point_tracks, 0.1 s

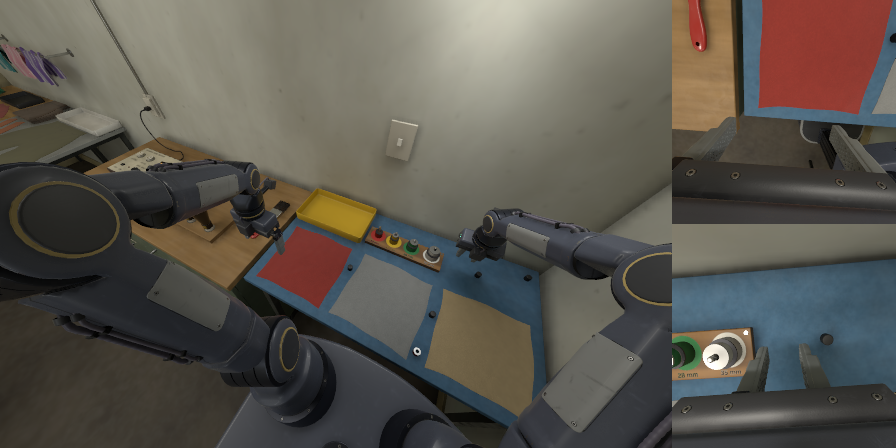R 425 103 727, 11 47 88, 89 35 -30, 35. L -204 50 638, 0 66 75, 88 35 -31, 110. Base. Camera 1541, 0 -66 -76
0: (483.2, 239.8, 0.622)
1: (456.9, 251.4, 0.736)
2: (474.9, 258.0, 0.719)
10: (251.3, 211.2, 0.548)
11: (281.7, 249.4, 0.618)
12: (245.8, 232.3, 0.658)
base: (0.000, 0.000, 0.000)

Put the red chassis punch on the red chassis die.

0: (494.7, 246.3, 0.627)
1: (466.6, 258.2, 0.738)
2: (484.7, 264.9, 0.722)
10: (251.4, 211.3, 0.547)
11: (281.8, 249.5, 0.618)
12: (245.9, 232.3, 0.658)
base: (0.000, 0.000, 0.001)
